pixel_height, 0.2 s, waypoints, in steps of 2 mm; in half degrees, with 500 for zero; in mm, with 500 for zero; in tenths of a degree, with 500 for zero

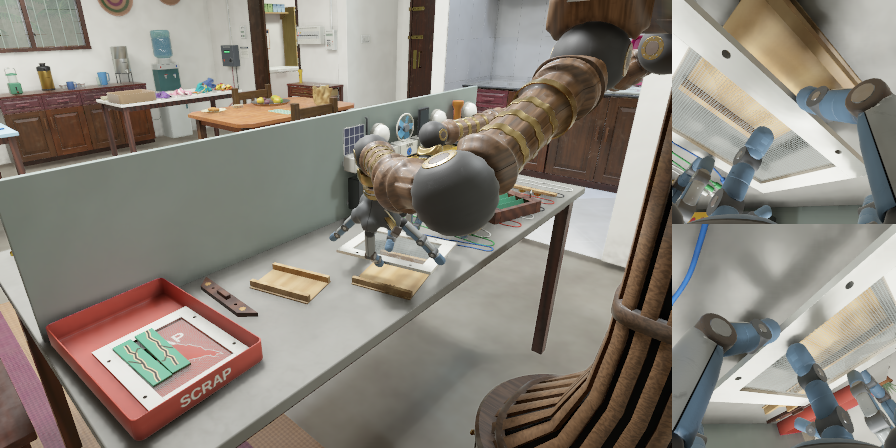R 202 531 1179, -25 87 -42, -44 -49 -75, 15, tips 0 -18 180, 146 0 158, 1 16 179, -146 0 158. L 107 516 1012, 13 97 23, -48 26 -84, 38, tips 0 29 180, 146 0 157, 0 -28 178, -145 0 159. Base. Camera 1397, -1 39 92, 100 3 0

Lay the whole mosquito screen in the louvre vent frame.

R411220448503499497485t500505498i500500500m500500500r501500500 L383244452504500498485t500495497i499500501m500500500r498500499 B500500500
